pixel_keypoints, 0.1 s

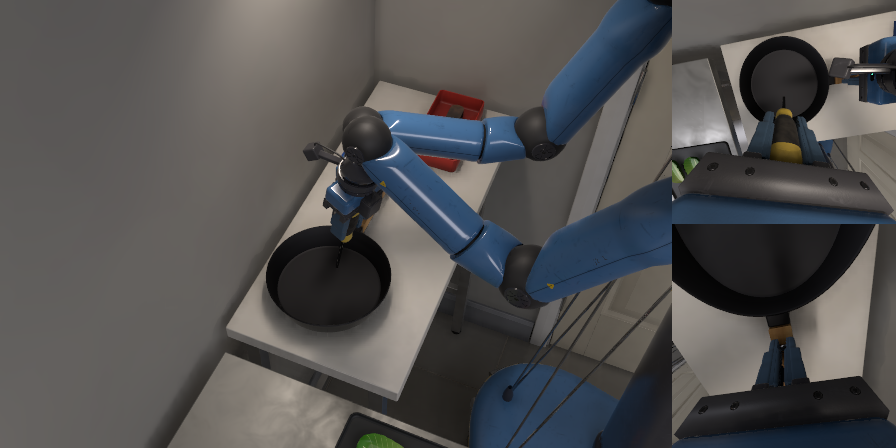R 53 -29 1613, 2 65 76, -91 -31 28, 9. L 18 1 1378, -13 56 82, 70 -54 48, 30. Camera 1279, -2 -64 -77

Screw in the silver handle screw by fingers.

R526416501535482500516473502 L520437500517490498502509502
